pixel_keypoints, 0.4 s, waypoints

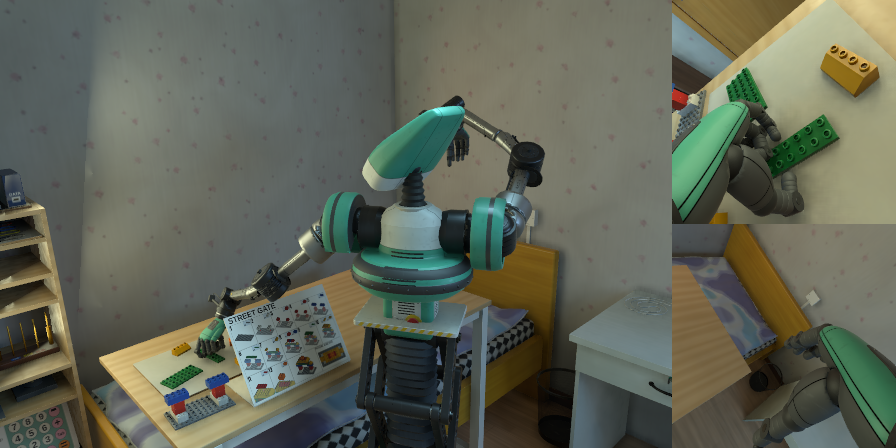R 414 -226 1923, 5 96 27, 36 -27 90, 96, tips 15 -12 123, 21 106 124, 4 106 125, -13 107 122, -28 104 102. L -445 471 1930, 6 96 27, 67 -24 71, 25, tips 16 -19 106, 17 -74 108, 6 -44 74, -10 -40 66, -21 -39 60. Base. Camera 971, -4 -96 -27

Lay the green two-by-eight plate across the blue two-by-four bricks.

R615354500 L372652501380693499371700503t500500501i500500501m500500500l500499499 B500500500
